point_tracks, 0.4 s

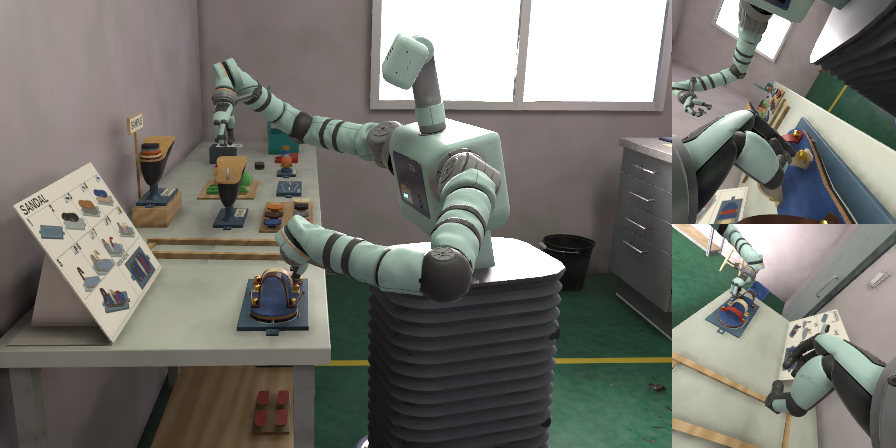R -277 -196 1704, 9 96 25, -22 26 -94, 12, tips 15 22 90, 15 57 92, 5 37 62. L -87 116 1416, -22 80 56, -7 57 -82, 0, tips 17 -37 67, 15 -40 104, 5 -37 63. Base. Camera 548, 1 -96 -27
0: (220.2, 98.6, 1.675)
1: (228.7, 145.3, 1.719)
2: (224.0, 147.2, 1.690)
3: (0.015, 0.022, 0.090)
4: (0.015, 0.057, 0.092)
5: (0.005, 0.037, 0.062)
10: (305.0, 233.3, 1.349)
11: (293.4, 280.9, 1.408)
12: (294.5, 275.0, 1.425)
13: (0.017, -0.037, 0.067)
14: (0.015, -0.040, 0.104)
15: (0.005, -0.037, 0.063)
base: (0.000, 0.000, 0.000)

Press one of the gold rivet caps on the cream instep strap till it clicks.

0: (220.4, 98.6, 1.675)
1: (228.9, 145.2, 1.720)
2: (224.2, 147.2, 1.690)
4: (0.015, 0.057, 0.091)
10: (305.3, 243.1, 1.354)
11: (293.7, 290.3, 1.413)
12: (294.8, 284.3, 1.429)
13: (0.018, -0.038, 0.068)
14: (0.014, -0.043, 0.105)
